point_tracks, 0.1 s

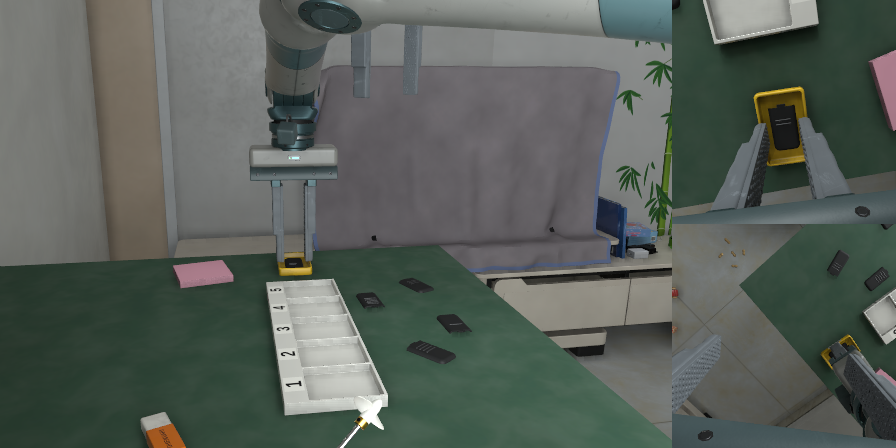R 81 -212 943, 0 97 25, -61 20 -77, 128. L -65 44 940, -1 97 25, -99 3 -12, 32. Camera 307, 1 -97 -25
0: (388.5, 6.2, 0.913)
1: (410.9, 86.2, 1.000)
2: (359.0, 88.8, 0.887)
10: (292.4, 175.4, 0.910)
11: (276.7, 251.9, 0.937)
12: (309.8, 250.8, 0.943)

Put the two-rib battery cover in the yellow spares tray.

0: (388.6, 6.2, 0.913)
1: (410.9, 86.2, 1.000)
2: (359.1, 88.7, 0.887)
10: (292.1, 169.4, 0.907)
11: (273.3, 246.5, 0.933)
12: (313.0, 245.2, 0.941)
